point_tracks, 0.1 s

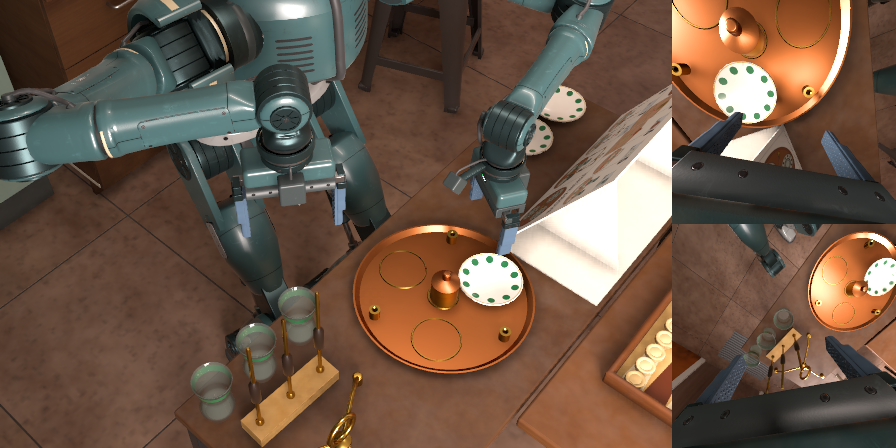R -58 -5 1096, 1 65 76, 99 -13 10, 110. L 250 -7 1359, 1 64 77, -26 -74 62, 110. Base. Camera 1119, -1 -64 -77
0: (285.9, 153.8, 1.005)
1: (241.3, 225.5, 1.089)
2: (339.6, 212.2, 1.103)
10: (499.2, 167.7, 1.266)
11: (474.5, 189.7, 1.399)
12: (504.2, 249.0, 1.319)
base: (0.000, 0.000, 0.000)

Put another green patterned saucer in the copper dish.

0: (286.2, 153.5, 1.005)
1: (241.5, 225.2, 1.089)
2: (339.8, 212.0, 1.103)
10: (501.9, 141.2, 1.296)
11: (475.6, 164.9, 1.428)
12: (508.5, 221.0, 1.350)
